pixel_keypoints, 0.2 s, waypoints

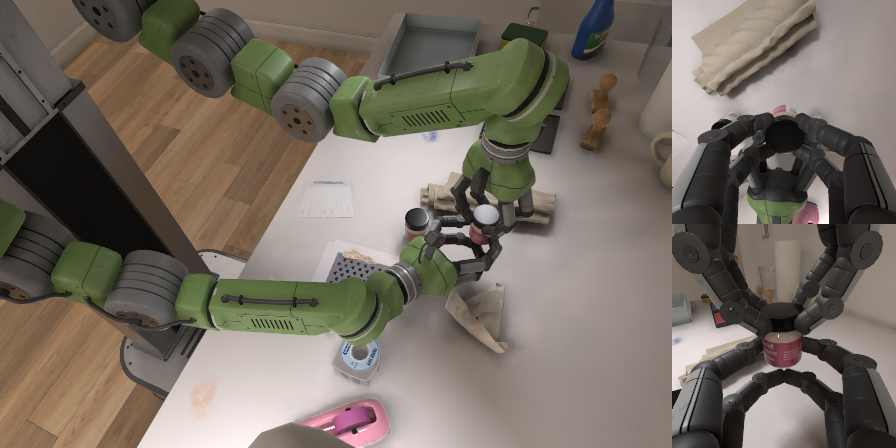R 231 24 761, 81 -39 43, 58 63 -52, 31, tips 19 -25 147, 18 23 144, -18 5 140, -18 -5 140. L 232 -13 721, 11 57 82, 64 59 -49, 20, tips 19 18 145, 18 -18 145, -18 -16 145, -18 17 145. Camera 736, -12 -57 -81

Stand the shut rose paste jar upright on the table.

R586569499630509496647531506t500515495i500483494m500490495r500510495 L662409499655494504642479494t497473486i505540475m506535480r506463478
